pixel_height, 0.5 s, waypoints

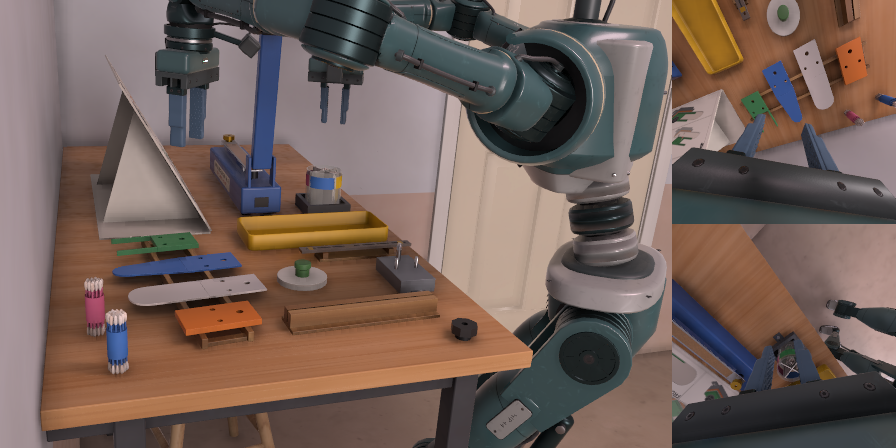R 12 263 1474, 1 100 0, 99 0 -10, 28. L -201 218 1013, -3 100 1, -24 0 -97, 52. Base. Camera 438, 2 32 95, 100 -6 0

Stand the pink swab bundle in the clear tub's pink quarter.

R340094213500500500500 L146189164499479502490 B500500500
